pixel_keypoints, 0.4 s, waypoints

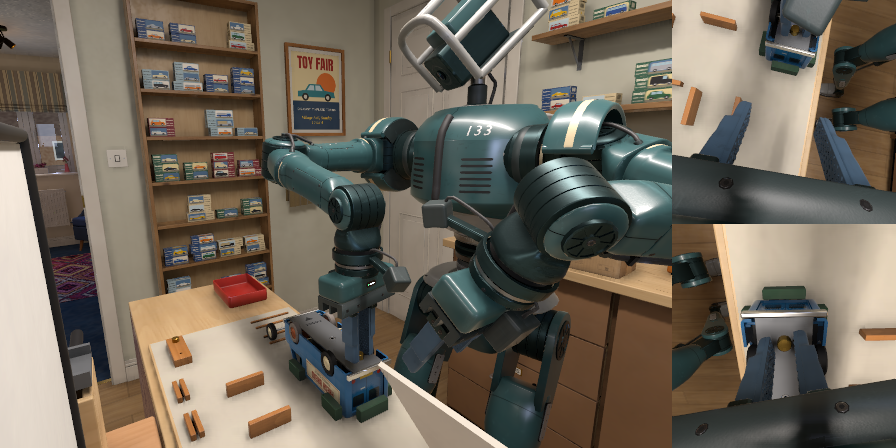R 34 181 549, 3 98 21, -71 17 -68, 20. L 112 137 417, -30 71 64, 84 -12 53, 60. Base. Camera 390, -2 -98 -21

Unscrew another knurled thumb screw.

R521568499536687471509684529 L662584501624670500573702500 B500500500
